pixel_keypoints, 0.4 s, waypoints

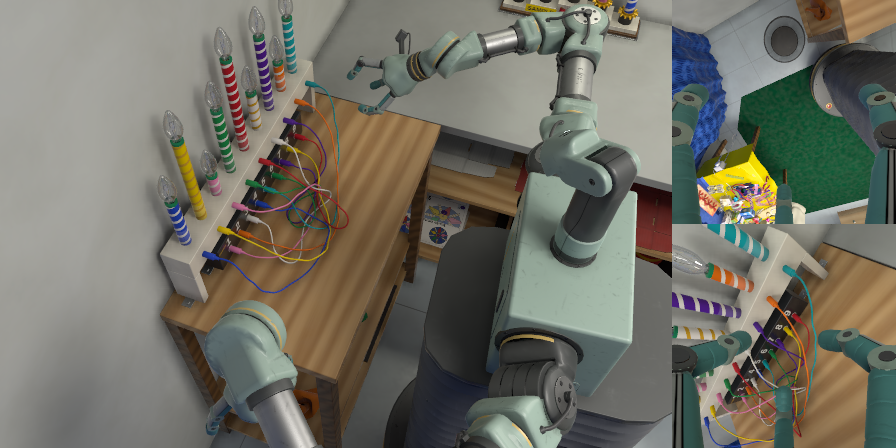R 63 -307 1526, -70 15 69, 62 62 49, 70, tips 0 -42 145, 38 22 145, -38 22 146. L -97 272 962, 3 58 82, 27 -79 55, 142, tips 0 82 147, 71 -41 147, -71 -41 147. Base. Camera 1303, -3 -58 -82

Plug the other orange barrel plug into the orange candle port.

R586271483530273482556319485t500499500i499500499m500500500 L422732500450704500413859500 B500500500
